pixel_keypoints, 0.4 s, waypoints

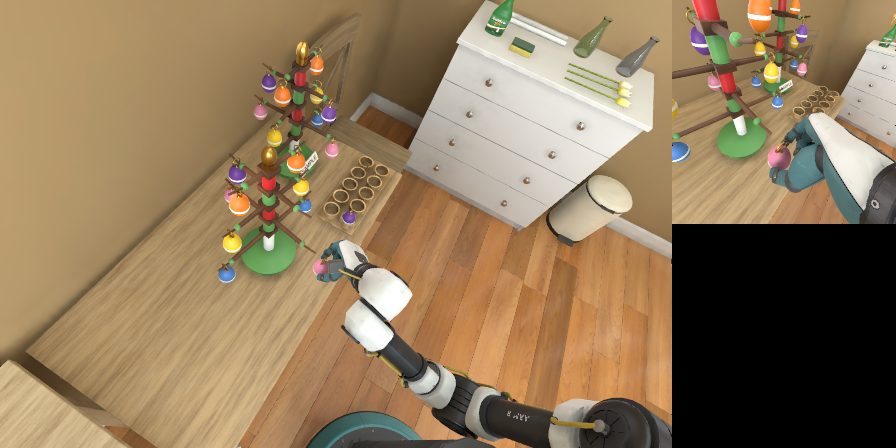R -28 97 817, -62 34 70, 14 -83 54, 21, tips 15 22 125, 15 71 126, 7 44 68, -10 41 61, -22 40 56. Base. Camera 904, 16 -51 -84

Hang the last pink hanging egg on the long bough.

R512528512477559516480545506t500504499i501496499m500500500r500500501l500500500 B500500500
